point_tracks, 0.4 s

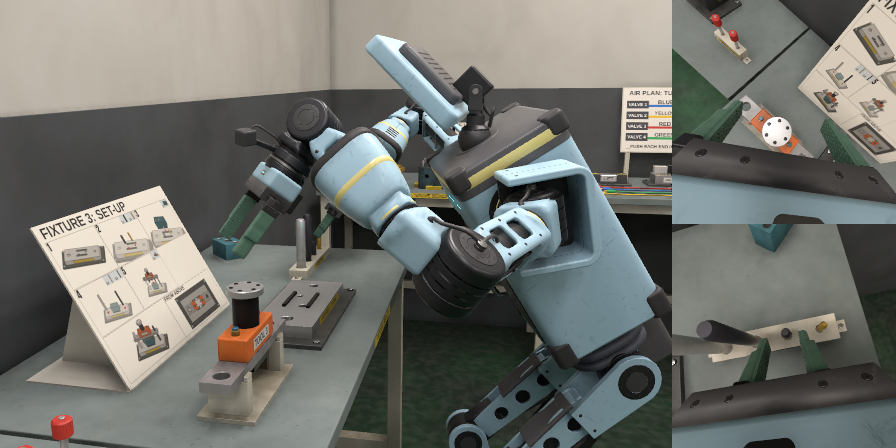R -40 17 1771, -55 77 31, 21 -23 95, 40. L -152 23 994, -58 81 -1, -32 -21 92, 110. Base. Camera 490, -1 -98 -22
0: (344.8, 194.1, 1.733)
1: (317.3, 232.1, 1.742)
2: (322.6, 226.7, 1.799)
10: (280.3, 173.3, 0.996)
11: (226.8, 228.5, 1.054)
12: (242.1, 248.6, 0.934)
base: (0.000, 0.000, 0.000)

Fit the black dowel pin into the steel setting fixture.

0: (343.8, 196.8, 1.736)
1: (316.4, 234.6, 1.745)
2: (321.7, 229.1, 1.803)
10: (280.3, 173.6, 0.995)
11: (226.7, 228.7, 1.053)
12: (241.9, 248.8, 0.933)
